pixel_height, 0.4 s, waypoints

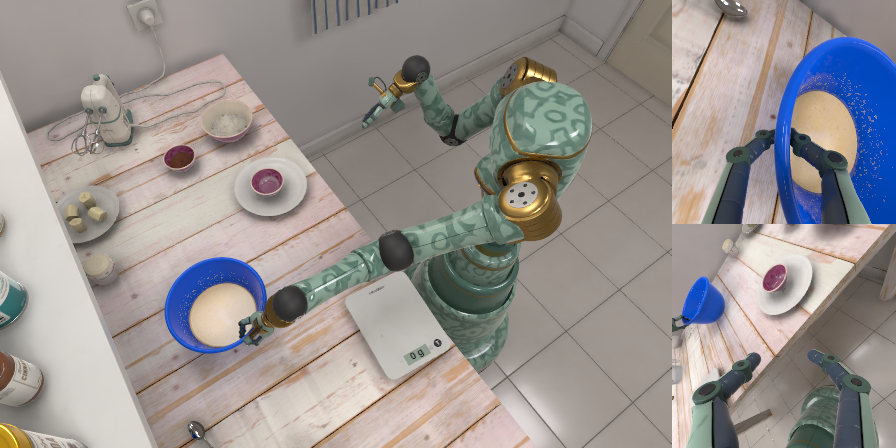R 75 865 813, -67 67 -33, 7 50 86, 36, tips 0 -24 96, 0 23 97. L -193 958 287, -62 77 -14, -63 -38 68, 0, tips 0 5 96, 0 -3 96. Camera 1049, 0 86 51, 100 0 0

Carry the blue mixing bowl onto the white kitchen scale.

R359125184499499501501t500501500i500500500 L245336092500507500500t500472475i500534459
